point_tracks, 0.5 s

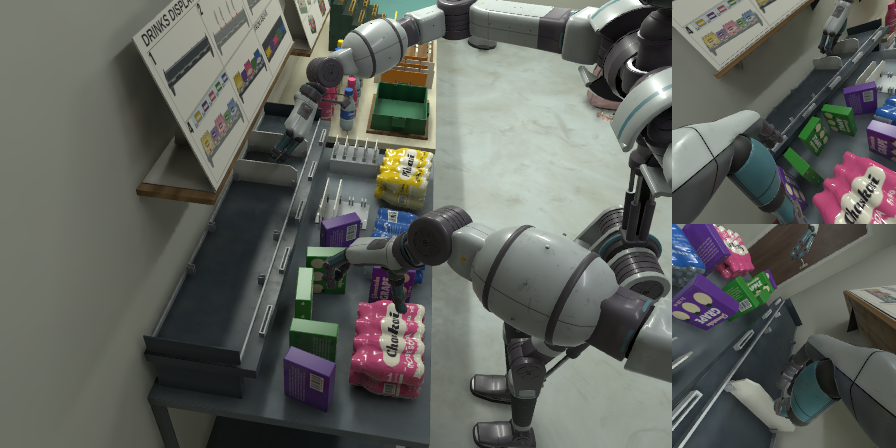R -156 -199 1479, -56 61 57, -16 59 -79, 13, tips 21 41 153, 30 75 155, 6 74 154. L 62 131 1030, -6 75 66, 88 36 -33, 119, tips 21 14 152, 30 -130 154, 6 -130 154. Base. Camera 1089, 5 -74 -67
0: (301.9, 121.3, 1.411)
1: (281.0, 149.1, 1.492)
2: (278.1, 154.8, 1.466)
3: (0.021, 0.041, 0.153)
4: (0.030, 0.075, 0.155)
5: (0.006, 0.074, 0.154)
10: (373.1, 245.5, 0.951)
11: (399.1, 304.4, 1.008)
12: (335.4, 276.1, 1.053)
13: (0.021, 0.014, 0.152)
14: (0.030, -0.130, 0.154)
15: (0.006, -0.130, 0.154)
base: (0.000, 0.000, 0.000)

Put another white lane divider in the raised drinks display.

0: (310.4, 116.4, 1.382)
1: (291.9, 142.1, 1.475)
2: (286.1, 147.2, 1.451)
3: (0.022, 0.041, 0.153)
4: (0.031, 0.076, 0.155)
10: (373.3, 245.5, 0.951)
11: (399.3, 304.4, 1.007)
12: (335.5, 276.2, 1.053)
